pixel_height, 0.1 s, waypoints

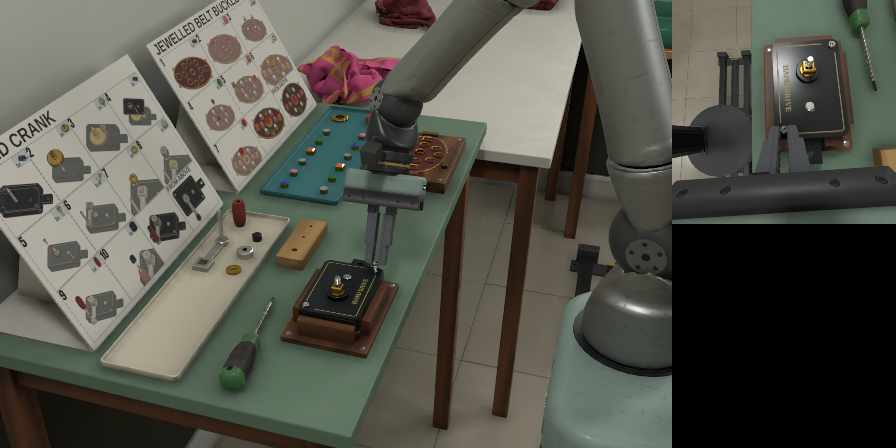R 50 663 1006, -13 88 -46, -96 0 28, 8. Camera 729, -1 52 86, 100 1 0

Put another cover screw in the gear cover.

R375256064500500500492
